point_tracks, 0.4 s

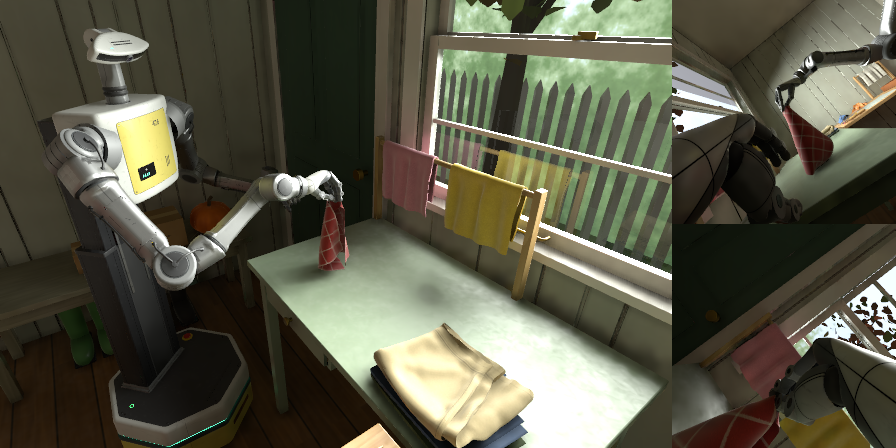R -4 -84 1295, 60 54 59, 43 -84 33, 0, tips 18 48 134, 27 57 137, 7 48 133, -11 46 128. L -188 -77 1659, 43 87 -24, -36 41 84, 50, tips 13 -17 134, 25 -84 135, 7 -84 135, -11 -84 131. Base. Camera 1598, -2 -89 -46
0: (309.8, 174.0, 1.224)
1: (332.4, 199.5, 1.292)
2: (335.1, 194.3, 1.298)
3: (0.018, 0.048, 0.134)
4: (0.027, 0.057, 0.137)
5: (0.007, 0.048, 0.133)
6: (-0.011, 0.046, 0.128)
10: (277.7, 179.5, 1.688)
11: (287.0, 208.0, 1.688)
12: (291.5, 200.3, 1.629)
13: (0.013, -0.017, 0.134)
14: (0.025, -0.084, 0.135)
15: (0.007, -0.084, 0.135)
16: (-0.011, -0.084, 0.131)
base: (0.000, 0.000, 0.000)

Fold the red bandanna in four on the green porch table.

0: (304.6, 179.3, 1.234)
1: (327.3, 204.3, 1.302)
2: (330.0, 199.2, 1.308)
3: (0.023, 0.085, 0.111)
4: (0.018, 0.030, 0.123)
5: (0.005, 0.041, 0.129)
10: (277.7, 179.5, 1.688)
11: (287.0, 208.0, 1.688)
12: (291.4, 200.3, 1.629)
15: (0.007, -0.085, 0.135)
